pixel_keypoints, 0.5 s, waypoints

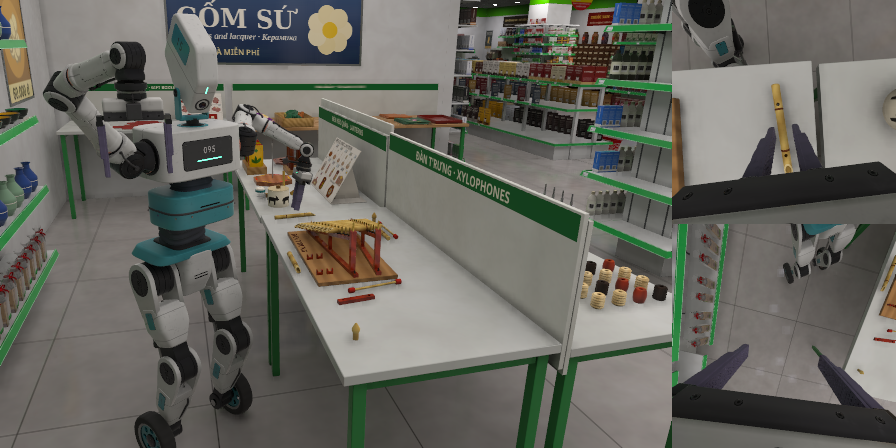R -468 -129 1290, -2 95 32, 93 -10 36, 128. L -180 -78 2416, -21 95 24, -35 -30 89, 31. Base. Camera 739, 2 -95 -31

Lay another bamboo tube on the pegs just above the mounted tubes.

R299342500 L465446503457481503461487503 B500500500
